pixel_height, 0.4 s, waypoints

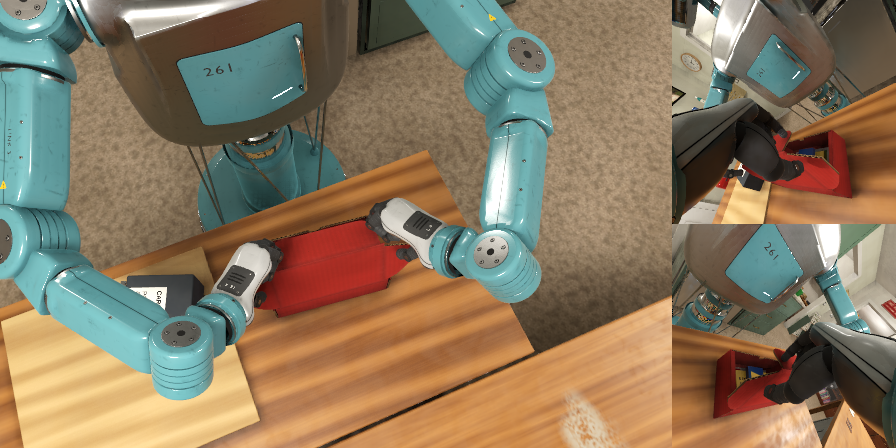R -104 759 217, 22 96 19, 35 -26 90, 29, tips 15 16 125, 14 78 125, 6 43 75. L 72 756 274, -26 96 7, 71 24 -66, 29, tips 15 -16 124, 15 -76 125, 6 -44 74. Base. Camera 930, -1 93 37, 100 1 0

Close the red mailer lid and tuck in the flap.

R265275170498498501499t500501500i500497500m500500499 L383236164492494491501t500500500i500499500m500500500 B500500500
